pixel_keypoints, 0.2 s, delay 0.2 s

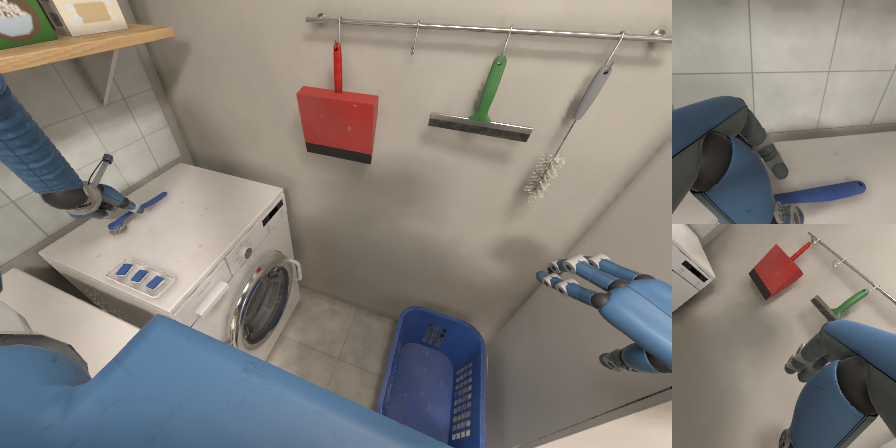R 493 186 552, 15 23 96, -43 -86 27, 154, tips 26 -17 196, 37 167 198, 7 168 200, -22 168 194. L -722 -59 947, 17 25 95, 95 20 -22, 25, tips 27 -40 198, 28 -111 200, 10 -70 119, -18 -64 106. Camera 657, 0 -73 -68

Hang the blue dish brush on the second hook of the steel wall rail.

R794646499t500500500i500500500r500500500 L262462516300480516292477513t500500500i500501500m500500500r500500500
